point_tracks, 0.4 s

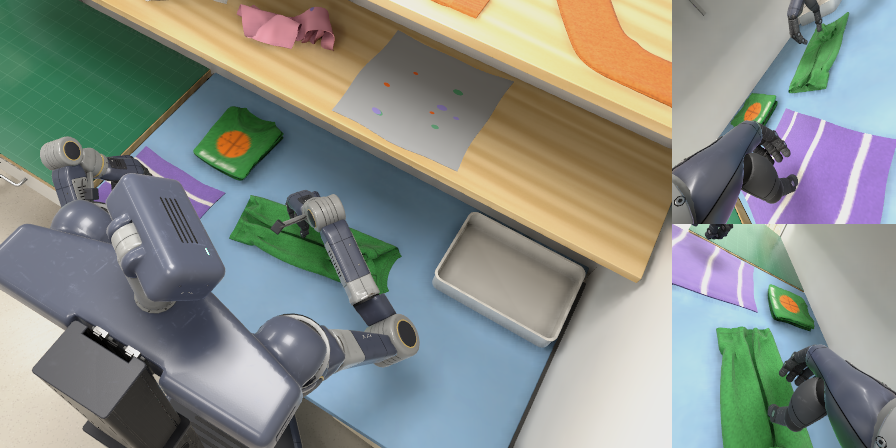R -93 -1 1547, -6 52 85, -41 -79 46, 43, tips 15 18 125, 21 76 125, 4 76 126, -13 76 122, -28 78 109. L -504 -75 1557, -6 51 86, -90 35 -27, 27, tips 15 -26 124, 21 -67 125, 4 -68 125, -12 -68 122, -28 -70 110. Base. Camera 2224, 6 -51 -86
0: (298.1, 195.9, 1.444)
1: (302.7, 232.8, 1.532)
2: (293.1, 212.8, 1.561)
3: (0.015, 0.018, 0.125)
4: (0.021, 0.076, 0.125)
5: (0.004, 0.076, 0.126)
6: (-0.013, 0.076, 0.122)
7: (-0.028, 0.078, 0.109)
10: (123.4, 164.9, 1.454)
11: (125.4, 196.4, 1.551)
12: (143.7, 190.2, 1.563)
13: (0.015, -0.026, 0.124)
14: (0.021, -0.067, 0.125)
15: (0.004, -0.068, 0.125)
16: (-0.012, -0.068, 0.122)
17: (-0.028, -0.070, 0.110)
base: (0.000, 0.000, 0.000)

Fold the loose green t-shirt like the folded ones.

0: (280.7, 189.8, 1.454)
1: (289.2, 225.3, 1.545)
2: (274.4, 208.1, 1.569)
3: (0.015, 0.017, 0.125)
16: (-0.013, -0.067, 0.122)
